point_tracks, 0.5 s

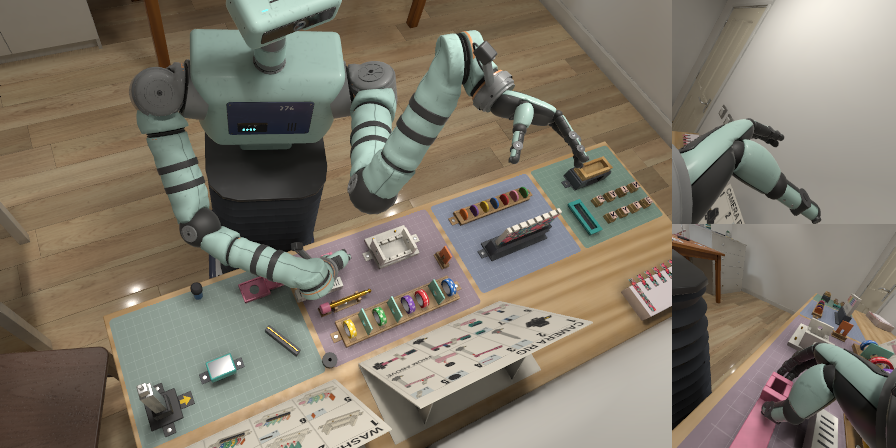R -19 91 1270, -30 9 95, 90 -32 31, 37, tips 13 15 104, 18 64 105, 3 64 105. L 295 -93 691, 6 93 -36, -99 1 -13, 81, tips 13 10 103, 18 -89 104, 3 -89 105. Base. Camera 1172, 14 -48 -87
0: (342.4, 257.6, 1.156)
1: (317.7, 262.3, 1.261)
2: (337.6, 254.8, 1.279)
3: (0.013, 0.015, 0.104)
4: (0.018, 0.064, 0.105)
5: (0.003, 0.064, 0.105)
10: (529.7, 85.1, 0.735)
11: (512.7, 156.2, 0.685)
12: (580.4, 156.7, 0.698)
13: (0.013, 0.010, 0.103)
14: (0.018, -0.089, 0.104)
15: (0.003, -0.089, 0.105)
base: (0.000, 0.000, 0.000)

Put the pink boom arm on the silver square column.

0: (342.4, 257.6, 1.156)
1: (322.0, 260.7, 1.265)
2: (333.3, 256.4, 1.275)
3: (0.013, 0.022, 0.104)
4: (0.018, 0.055, 0.105)
5: (0.003, 0.056, 0.105)
10: (529.8, 85.2, 0.735)
11: (512.8, 156.3, 0.685)
12: (580.4, 156.7, 0.698)
